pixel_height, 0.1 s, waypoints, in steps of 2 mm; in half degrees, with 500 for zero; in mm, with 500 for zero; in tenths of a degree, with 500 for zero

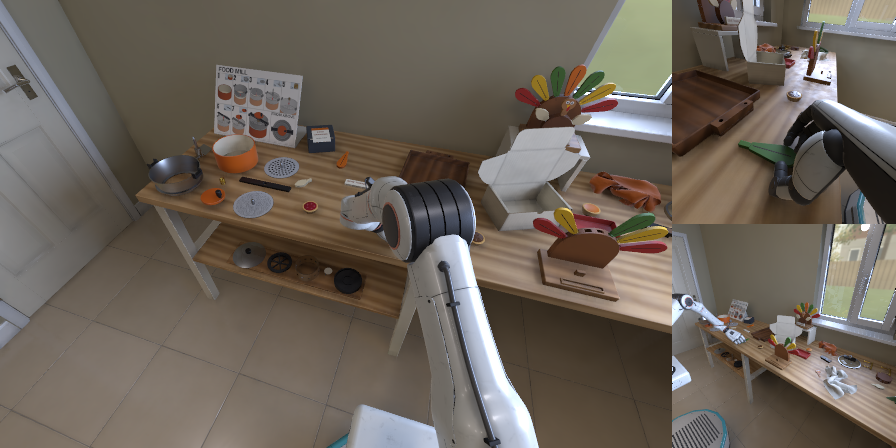R 231 775 693, 17 87 46, 97 -6 -23, 19, tips 24 37 155, 24 93 157, 9 62 104, -14 57 92, -30 55 83. Base. Camera 1599, 0 72 69, 100 0 0

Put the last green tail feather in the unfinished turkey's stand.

R403232412500499501485t501513495i502487494m500499497r500500498l501500497 B500501500
